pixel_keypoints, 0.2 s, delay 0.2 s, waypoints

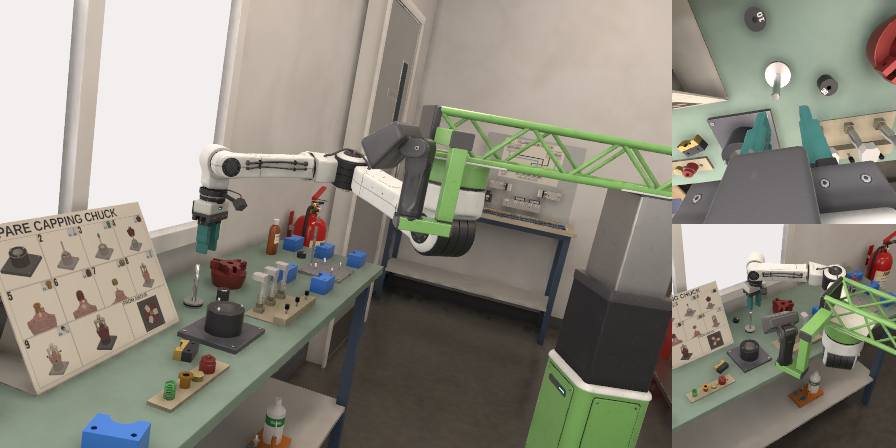R -331 58 1452, -16 97 19, 30 -14 94, 34. Base. Camera 564, 17 -96 -20

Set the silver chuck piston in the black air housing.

R370473499359544499370539499 B500500500
